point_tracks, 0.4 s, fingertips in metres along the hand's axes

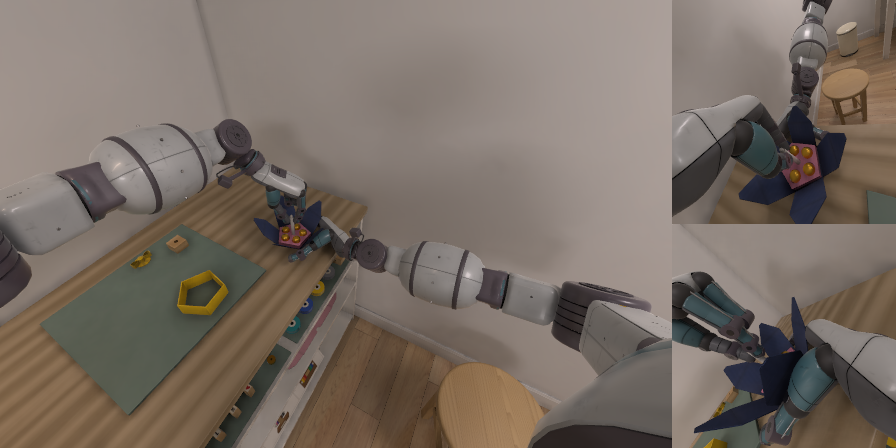R -127 39 831, -98 20 6, -9 -65 75, 119, tips 21 -24 146, 30 139 147, 6 140 149. L -123 -18 777, 2 72 70, -99 8 -6, 0, tips 22 -45 152, 24 -69 154, 9 -56 79. Base. Head -24 44. Camera 1464, 0 -72 -69
0: (331.6, 228.2, 0.824)
1: (291.3, 253.4, 0.779)
2: (292.6, 221.1, 0.883)
3 thumb: (0.021, -0.024, 0.146)
4 index: (0.030, 0.139, 0.147)
5 middle: (0.006, 0.140, 0.149)
10: (284.4, 180.6, 0.694)
11: (287.1, 216.6, 0.777)
12: (294.3, 216.0, 0.778)
13 thumb: (0.022, -0.045, 0.152)
14 index: (0.024, -0.069, 0.154)
15 middle: (0.009, -0.056, 0.079)
base: (0.000, 0.000, 0.000)
head: (-0.418, 0.768)

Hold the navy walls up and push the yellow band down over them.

0: (331.7, 228.2, 0.824)
1: (291.3, 253.5, 0.778)
2: (292.6, 221.1, 0.883)
3 thumb: (0.021, -0.024, 0.147)
10: (286.0, 191.7, 0.717)
11: (288.4, 225.4, 0.801)
12: (295.4, 224.9, 0.802)
13 thumb: (0.024, -0.056, 0.149)
14 index: (0.026, -0.058, 0.150)
head: (-0.417, 0.767)
